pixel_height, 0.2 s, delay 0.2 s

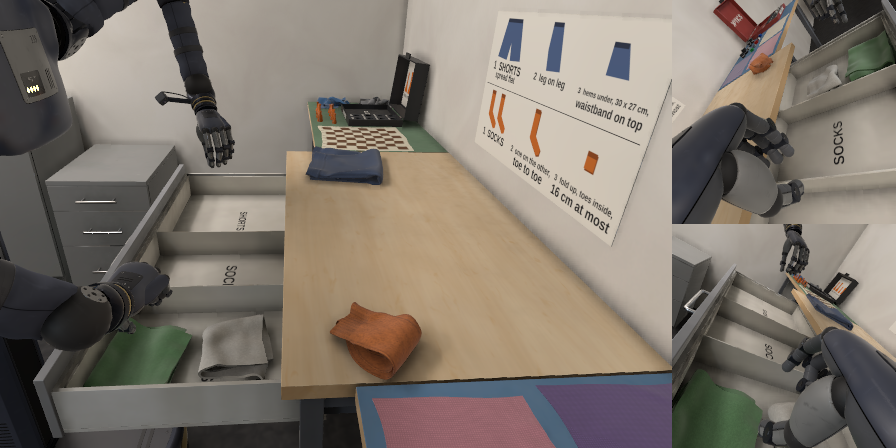R -304 457 590, -10 88 46, 14 -45 88, 37, tips 15 11 124, 15 82 125, 6 43 74, -10 40 66, -21 39 59. L -305 379 1097, 12 97 -23, -45 26 85, 25, tips 15 -26 125, 21 -67 126, 4 -67 126, -13 -67 122, -27 -70 109. Base. Camera 624, 2 45 89, 100 -4 0

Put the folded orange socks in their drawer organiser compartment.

R158293193499534496501t500500500i500500500m500500500r500500499l500500500 L211161245500500500501t500501500i500500500m500500500r500500500l500500500 B500500500
